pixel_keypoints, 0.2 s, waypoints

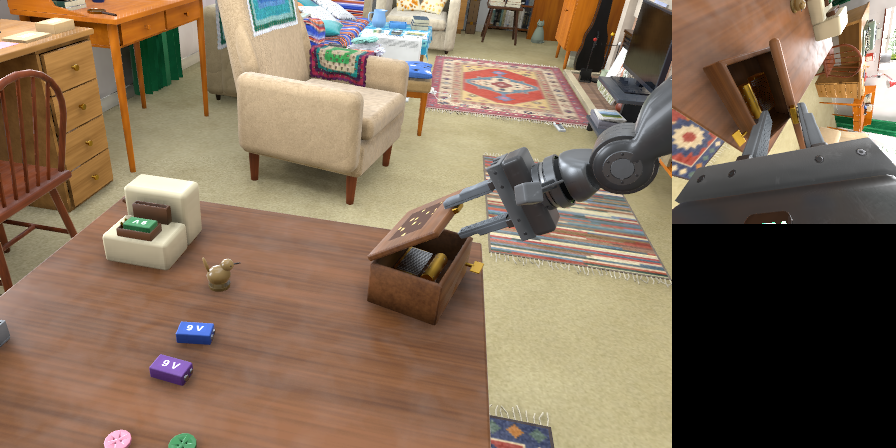R 180 -11 785, -74 30 60, -48 -86 -16, 38. Camera 511, 5 -87 -50

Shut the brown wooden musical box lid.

R713491515637539514624486508
